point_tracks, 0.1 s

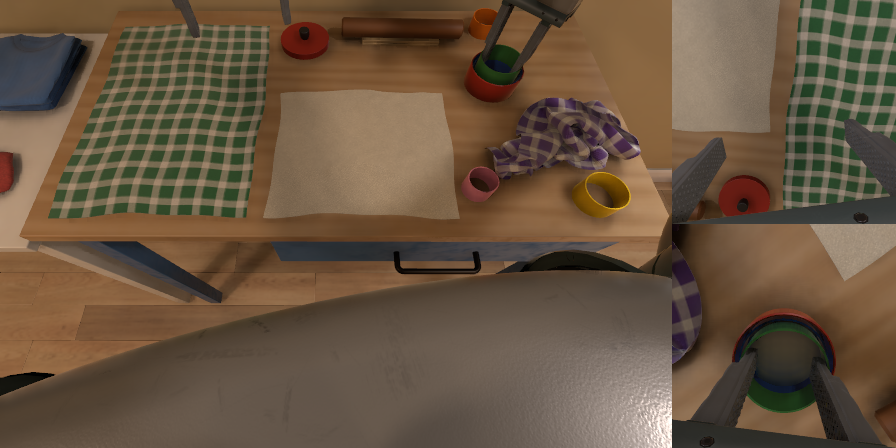R 338 -330 645, 0 40 92, -71 -64 29, 57. L -145 -311 472, 0 40 91, -98 20 -9, 128. Base. Head -13 66. Camera 1348, 0 -40 -92
0: (531.3, 2.8, 0.535)
1: (514.3, 72.9, 0.634)
2: (482.4, 54.5, 0.656)
10: (210.0, -86.4, 0.362)
11: (189.3, 24.7, 0.465)
12: (287.4, 10.9, 0.478)
base: (0.000, 0.000, 0.000)
head: (-0.221, 1.152)

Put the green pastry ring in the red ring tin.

0: (525.9, 14.0, 0.552)
1: (511.1, 81.3, 0.650)
2: (478.2, 61.9, 0.673)
10: (209.8, -86.3, 0.362)
11: (189.3, 24.8, 0.465)
12: (287.4, 10.9, 0.478)
